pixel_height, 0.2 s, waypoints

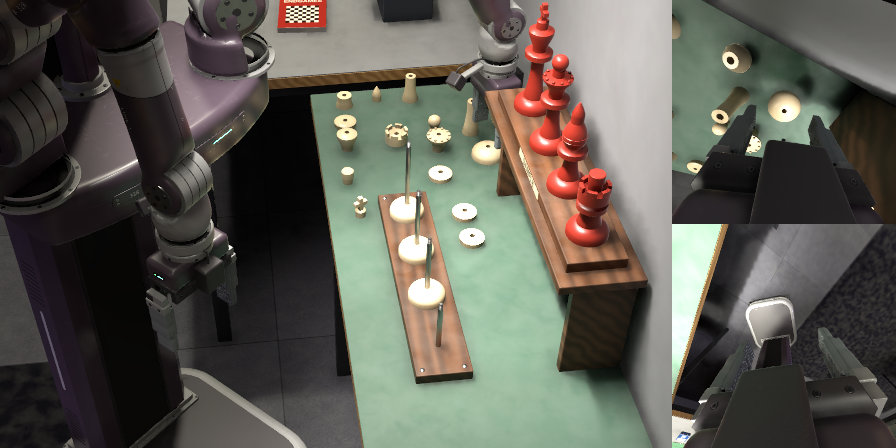R -197 961 911, 0 100 0, -64 0 -77, 94. L 256 1101 1496, 0 100 0, 35 0 -94, 76. Base. Camera 1163, -1 66 75, 100 2 0

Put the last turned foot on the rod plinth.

R197315202 L488138040 B500500500
